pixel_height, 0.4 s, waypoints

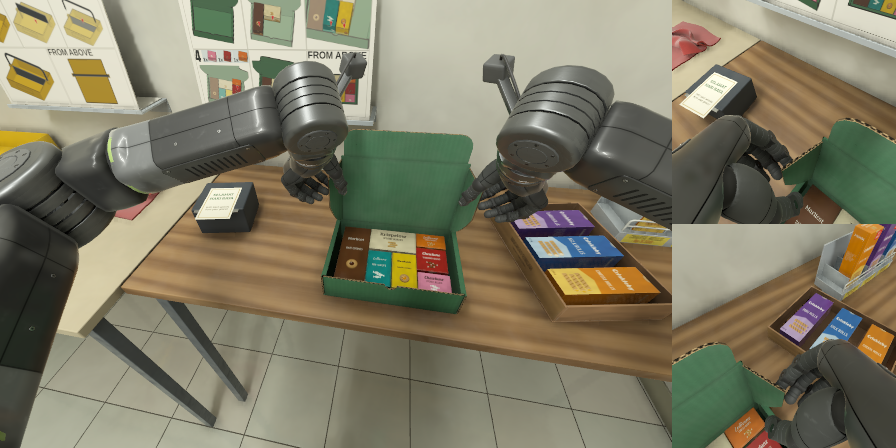R 223 297 377, -33 86 38, 92 21 33, 21, tips 15 29 125, 21 68 126, 4 64 125, -13 65 122, -27 67 109. L -13 296 424, 44 86 24, 74 -20 -64, 22, tips 15 -29 125, 21 -67 126, 4 -65 125, -13 -65 121, -28 -67 109. Base. Head 11 34. Camera 476, -2 67 74, 100 3 0

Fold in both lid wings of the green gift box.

R460199178500490501497t500500500i500494499m500500501r500501500l500500500 L344188179500509499497t500500500i499504499m501500500r500499500l500500500 B500500500
